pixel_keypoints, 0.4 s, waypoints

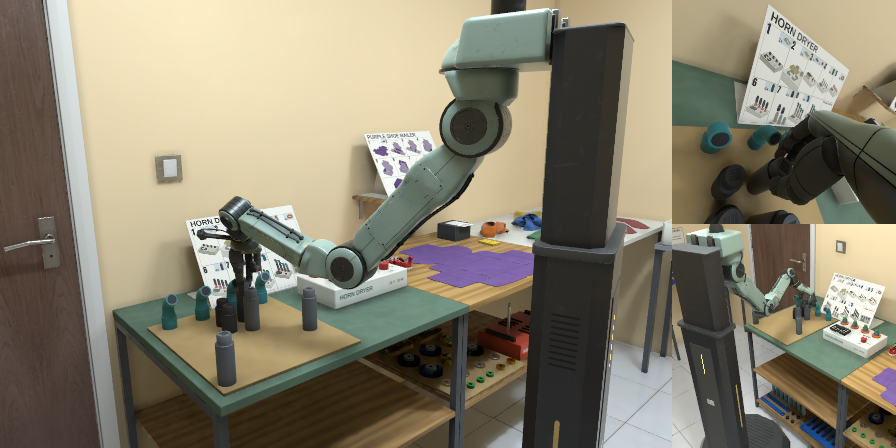R -268 172 1457, 2 98 21, 1 -21 98, 27, tips 19 32 149, 31 77 150, 8 79 150, -13 48 79. Base. Camera 584, -2 -98 -21

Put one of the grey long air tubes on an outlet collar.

R404523499405586505407581494t503532488i497483495m499482493r500500495 B500500500
